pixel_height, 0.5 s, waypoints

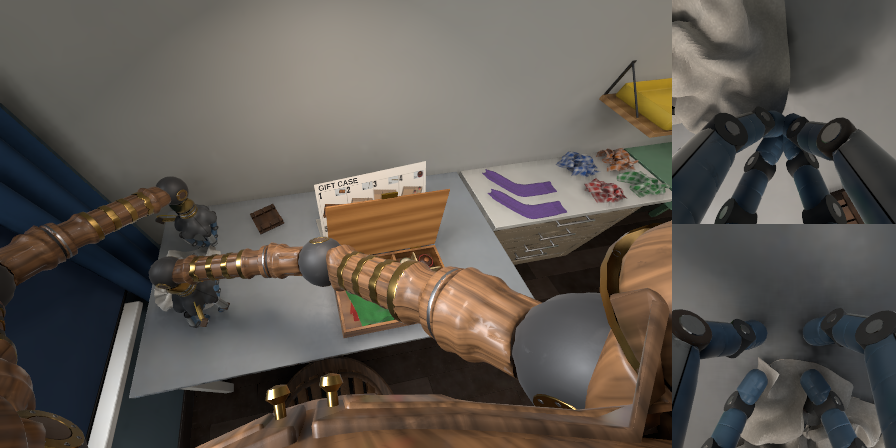R -428 918 275, 1 100 -1, -98 1 19, 49, tips 0 -34 179, 35 0 179, 1 35 178, -35 -1 179. L -470 863 507, 0 100 0, -75 0 66, 1, tips 0 9 181, 11 1 180, -1 -11 181, -9 -1 183. Base. Camera 936, 0 83 56, 100 0 0

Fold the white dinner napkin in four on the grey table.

R210304016500500499482t500510500i489500500m499492500r509501500 L210239073500500500499t500482489i475499484m501525484r529501483 B500500500
